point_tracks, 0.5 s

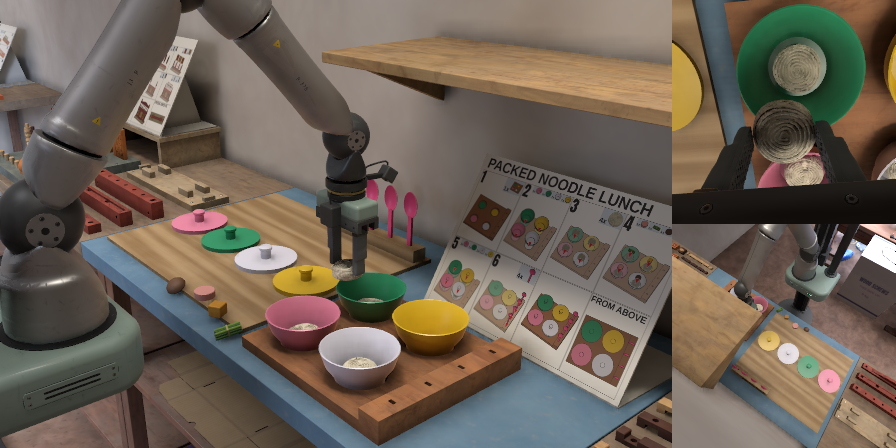R 19 65 1302, 1 93 36, 62 27 -73, 52. Base. Camera 650, -2 -93 -36
0: (345.5, 195.0, 1.259)
1: (333.0, 254.6, 1.329)
2: (359.5, 267.6, 1.276)
base: (0.000, 0.000, 0.000)

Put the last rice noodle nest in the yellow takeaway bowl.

0: (408.4, 211.4, 1.189)
1: (392.9, 273.9, 1.256)
2: (421.5, 287.5, 1.207)
